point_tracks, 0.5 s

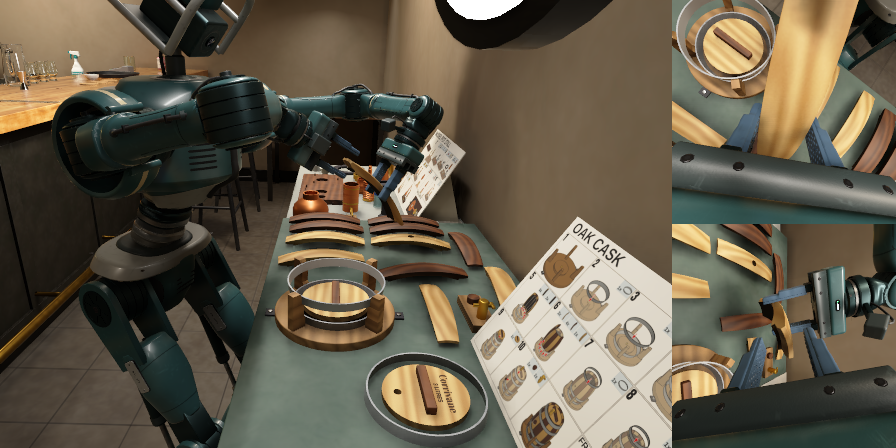R 23 -134 1017, 74 39 54, 52 -85 -9, 46. L 96 -75 1080, -52 85 9, -42 -34 84, 50. Base. Camera 531, 4 -93 -36
0: (302.3, 134.0, 0.952)
1: (337.6, 174.5, 1.020)
2: (353.5, 148.2, 1.014)
10: (404.4, 145.4, 1.069)
11: (369.3, 186.2, 1.109)
12: (384.3, 194.8, 1.050)
base: (0.000, 0.000, 0.000)

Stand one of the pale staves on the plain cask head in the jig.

0: (310.0, 138.7, 0.964)
1: (349.2, 170.6, 1.030)
2: (355.2, 160.6, 1.028)
10: (404.3, 145.1, 1.069)
11: (370.2, 186.6, 1.105)
12: (383.1, 194.0, 1.054)
